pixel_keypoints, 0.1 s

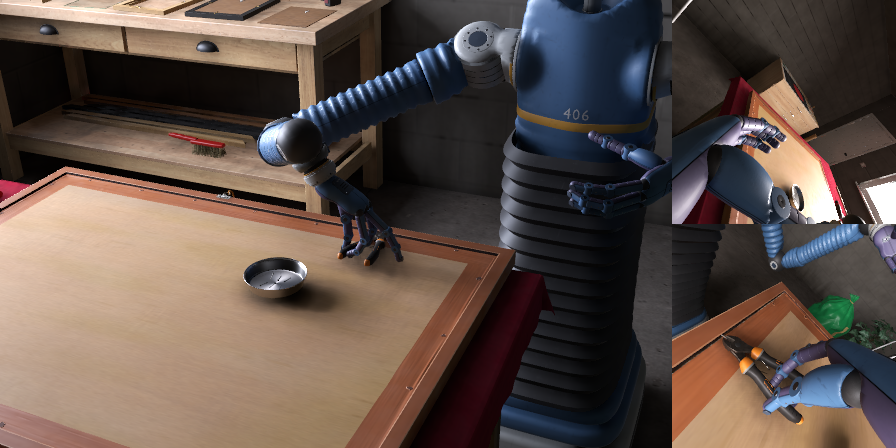R 25 41 1733, -1 87 49, 91 22 -37, 58, tips 15 35 145, 25 62 142, 5 154 132, -12 56 139. L 405 -100 1406, -92 -25 29, 38 -68 63, 116, tips 15 27 139, 23 -111 142, 6 -111 142, -11 -111 137. Camera 894, -4 -89 -46

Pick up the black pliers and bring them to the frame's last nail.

R511454497497526499526537502t502532493i498485495r501489495 L824433500756368500739447500
